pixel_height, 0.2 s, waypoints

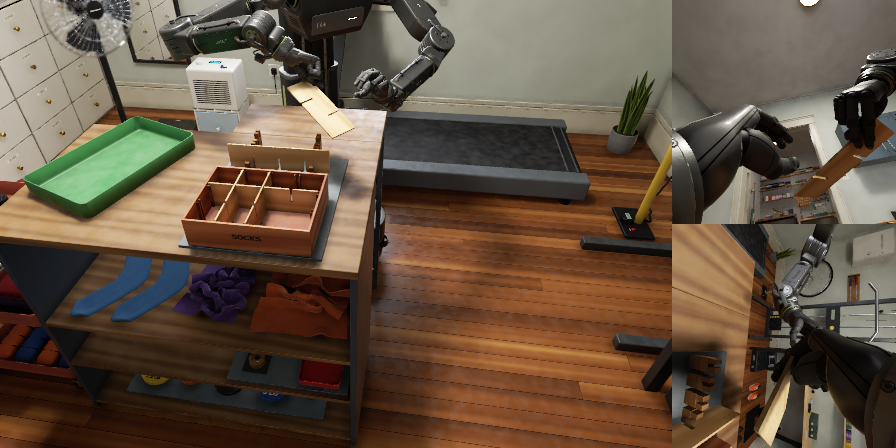R -67 536 1179, 31 80 -52, 84 2 53, 0, tips 1 58 93, 17 32 100, 6 39 103, -9 36 47, -18 36 42. L 48 537 1190, -62 2 -78, -20 96 18, 20, tips 13 -23 104, 19 -55 106, 6 -55 105, -8 -34 55, -18 -33 50. Base. Camera 1320, -1 64 77, 100 2 0

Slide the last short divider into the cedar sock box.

R315088785501495498500t514507497i499497499m498490494r500499500l500500500 L347093779500501500501t500500500i500500500r500500500l500500499 B500500500
